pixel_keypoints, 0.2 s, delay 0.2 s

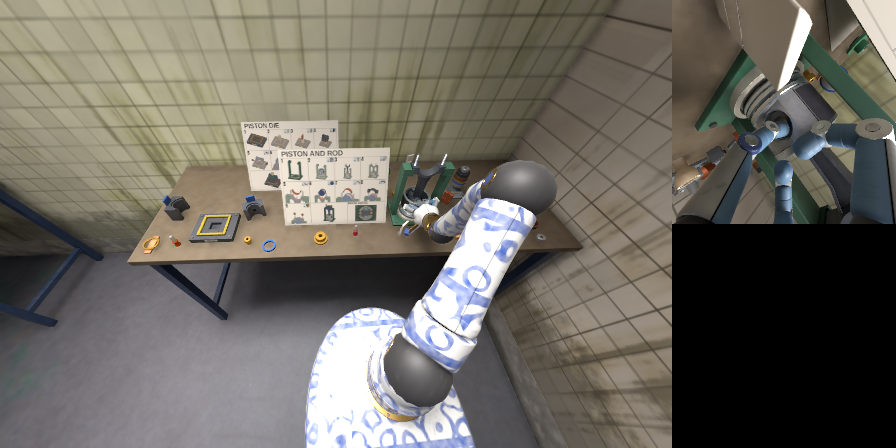R 336 -66 914, 6 -35 93, -24 -91 -33, 10, tips 0 -2 148, 16 9 108, -17 9 109. Base. Camera 752, 0 -63 -77

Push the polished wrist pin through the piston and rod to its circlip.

R589489507581482508579467504t500496502i500500500m500500500 B501500500
